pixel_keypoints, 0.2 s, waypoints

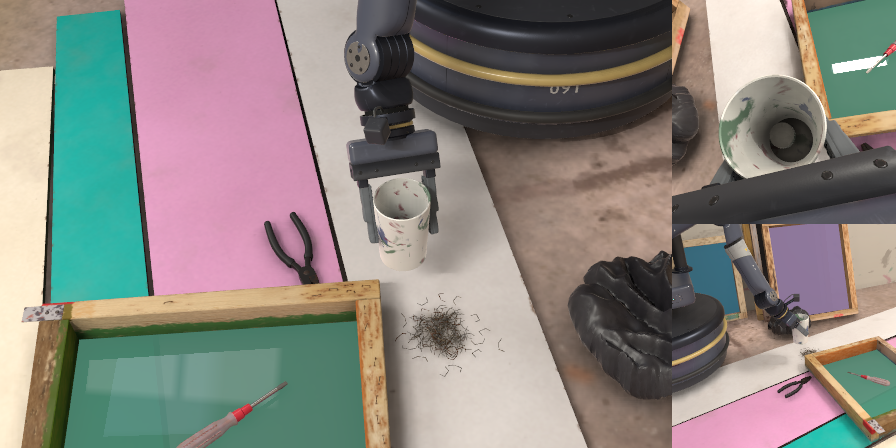R 86 6 1235, 15 97 17, -99 16 -5, 67. Camera 1116, -7 -65 -76

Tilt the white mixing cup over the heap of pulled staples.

R596490486643619479582634492
